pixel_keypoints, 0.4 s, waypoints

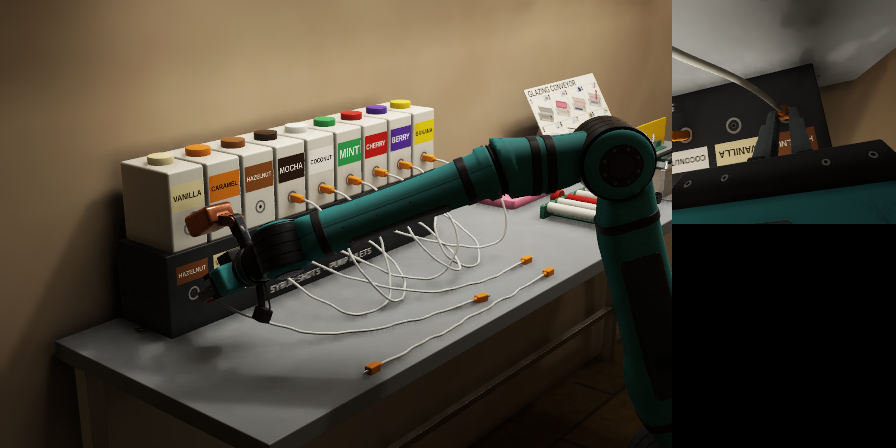R -227 125 1675, -62 37 69, -66 24 -71, 14. Camera 700, -2 -95 -30

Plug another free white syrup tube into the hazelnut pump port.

R406567506373598502365603508
